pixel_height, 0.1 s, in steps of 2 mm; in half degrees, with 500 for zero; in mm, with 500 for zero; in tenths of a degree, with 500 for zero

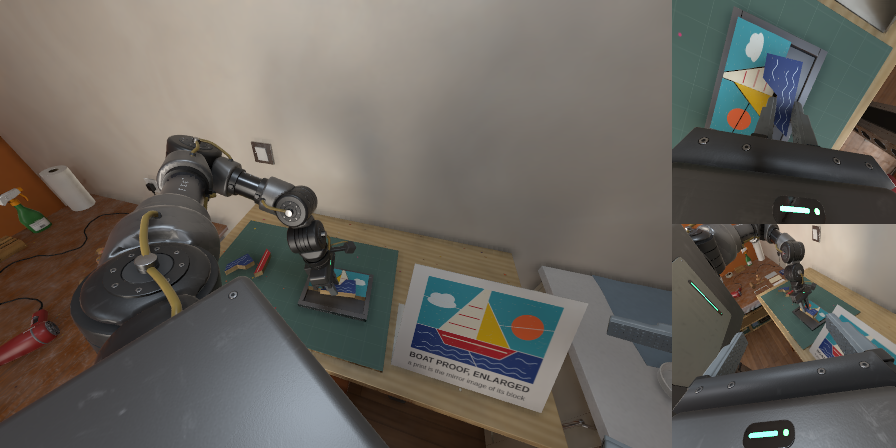R 240 233 61, -69 41 60, 66 0 75, 110. L -6 603 399, 30 96 -2, -8 1 -100, 22. Base. Camera 1631, 0 67 74, 100 0 0

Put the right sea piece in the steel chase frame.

R626383699 L339293510497515491478 B500500500
